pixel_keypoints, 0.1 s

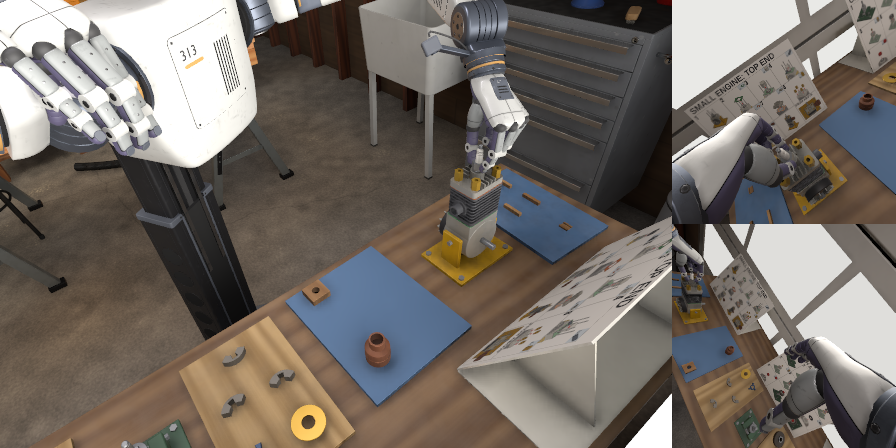R -221 -96 402, 11 74 66, 91 20 -37, 96, tips 15 -12 123, 21 106 124, 4 106 125, -13 107 122, -28 104 102. L 245 -108 741, -8 79 60, -42 -58 70, 5, tips 16 -32 124, 16 -61 125, 7 -43 65, -10 -41 57, -21 -41 52. Base. Camera 668, -10 -74 -67

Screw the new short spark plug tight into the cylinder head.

R188136499 L667307489640401497644410501t500486496i502513495m500499498r499499499l500500500 B500500500
